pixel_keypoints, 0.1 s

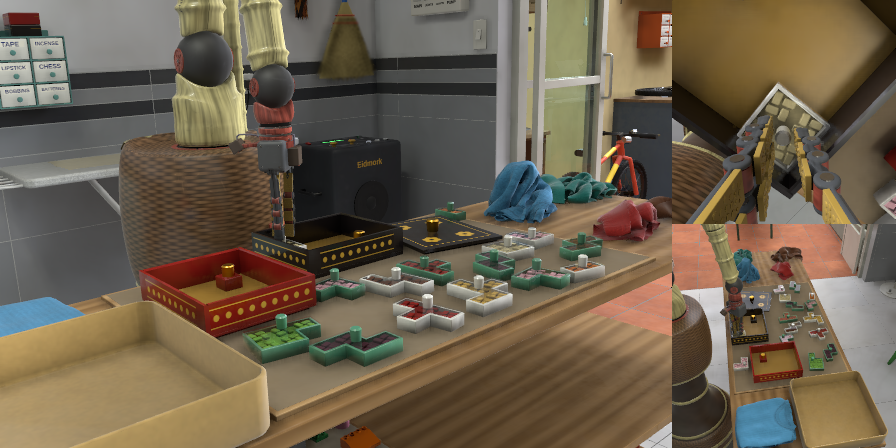R -109 9 1349, 4 97 25, -18 25 -95, 19. Base. Camera 398, -4 -97 -24

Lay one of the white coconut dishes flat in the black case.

R438397493445482496438491491
